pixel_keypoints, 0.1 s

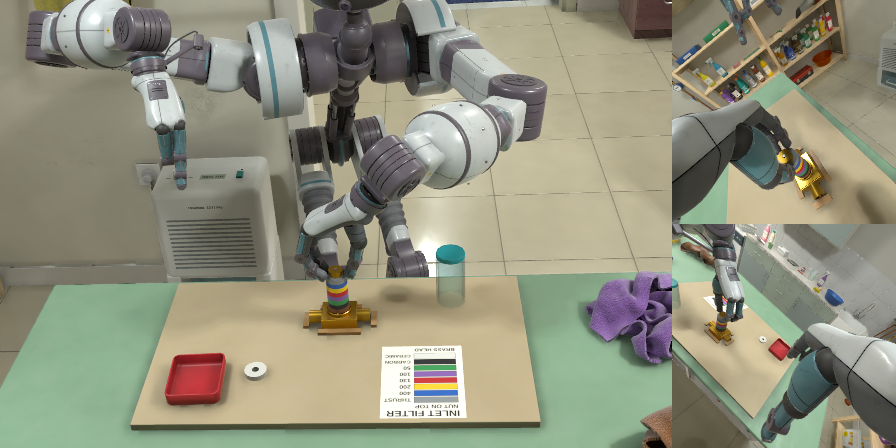R -292 -112 1714, 8 84 54, 20 52 -83, 83, tips 21 -14 152, 22 126 154, 8 54 93. L -1 79 1660, 8 83 55, 98 2 -18, 29, tips 21 -33 153, 34 -83 154, 9 -82 154. Camera 1103, -8 -84 -54

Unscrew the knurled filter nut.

R331321500341391499344427501t500500500i500504498m500500500 L493477499510561499486560498t500499500i500499500m500504501
